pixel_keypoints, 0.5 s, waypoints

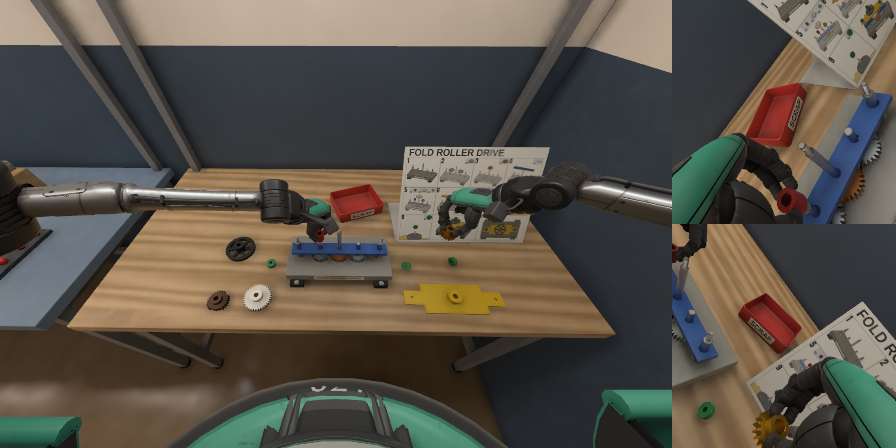R 280 9 545, 0 67 74, -47 -65 59, 15, tips 16 31 124, 24 61 125, 6 62 125, -10 43 56, -22 42 51. L -45 26 592, -1 65 76, -48 66 -58, 15, tips 15 -31 124, 24 -62 125, 6 -61 125, -10 -43 56, -22 -42 51. Base. Head 0 47. Camera 605, 0 -66 -75

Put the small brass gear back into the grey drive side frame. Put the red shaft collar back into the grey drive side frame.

R636446499617508508610500492t502516495i498491497m500493497r500500500l500500500 L480470519480521523483513509t502484495i498510497m500508497r500500500l500500500 B500500500 E500499
